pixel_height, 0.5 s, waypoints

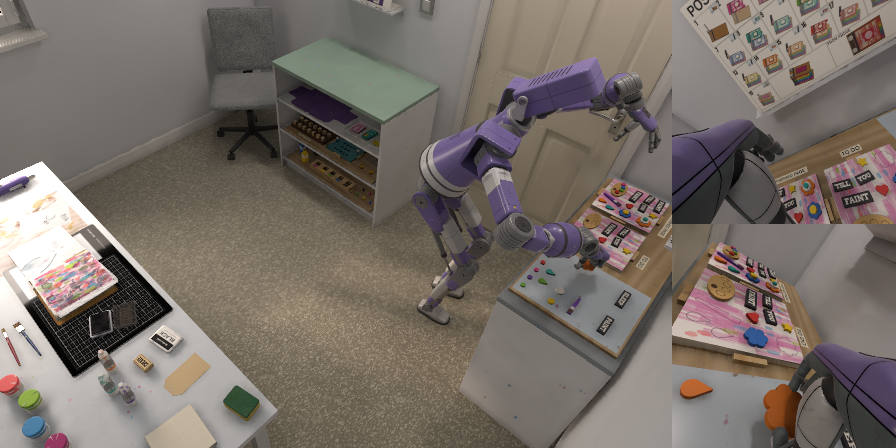R 937 1375 1123, 3 100 1, 96 -3 27, 27, tips 16 18 107, 16 76 108, 6 43 66, -10 41 58. L 1085 1041 1419, 0 100 0, -84 0 53, 96, tips 15 12 123, 21 -106 124, 4 -106 125, -13 -107 122. Base. Camera 1440, 1 72 70, 100 -1 0

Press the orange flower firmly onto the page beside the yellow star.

R613255062501500496486t500504499i500496499m500502496r500502497 L633143399 B500500500
